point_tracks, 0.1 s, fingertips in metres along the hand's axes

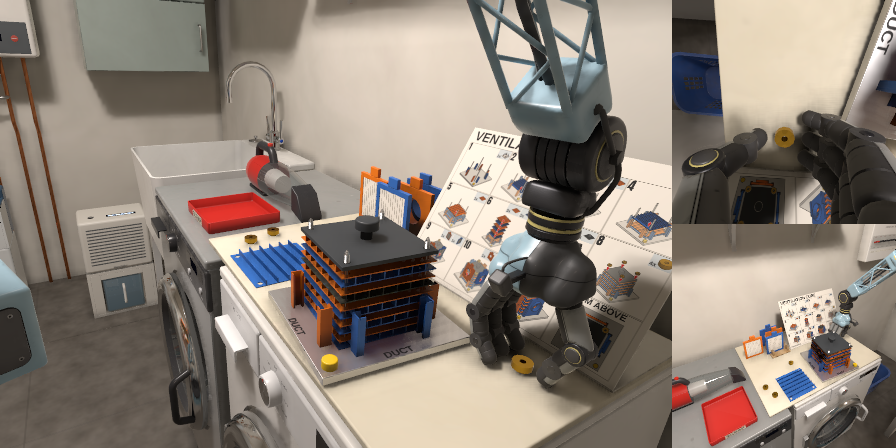R 251 175 586, -3 93 36, -54 -32 78, 46, tips 0 -35 176, 30 31 178, 0 35 178, -30 31 178. Base. Camera 402, 3 -93 -36
0: (541.5, 274.6, 0.543)
1: (546.1, 369.0, 0.560)
2: (502.9, 341.5, 0.612)
3 thumb: (0.000, -0.035, 0.176)
4 index: (0.030, 0.031, 0.178)
5 middle: (0.000, 0.035, 0.178)
6 ring: (-0.030, 0.031, 0.178)
base: (0.000, 0.000, 0.000)

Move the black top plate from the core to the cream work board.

0: (543.5, 266.0, 0.538)
1: (547.6, 361.1, 0.557)
2: (504.9, 334.7, 0.607)
3 thumb: (0.000, -0.036, 0.175)
4 index: (0.030, 0.032, 0.178)
5 middle: (0.000, 0.032, 0.178)
6 ring: (-0.030, 0.032, 0.178)
